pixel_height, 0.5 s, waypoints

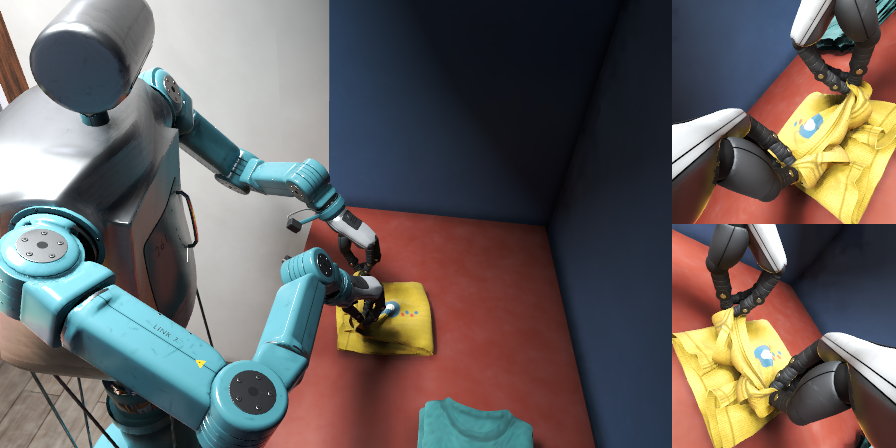R 57 802 700, 6 100 3, 88 -7 46, 0, tips 17 46 122, 23 57 126, 5 52 124. L 57 801 840, 7 100 -3, -94 7 34, 0, tips 17 -46 121, 22 -58 126, 3 -51 122. Base. Camera 886, 1 63 78, 100 -1 0

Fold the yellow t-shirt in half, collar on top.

R350329051499498502500t503530483i496472486m500489494 L349278052501500502500t503472484i497528486m501506496
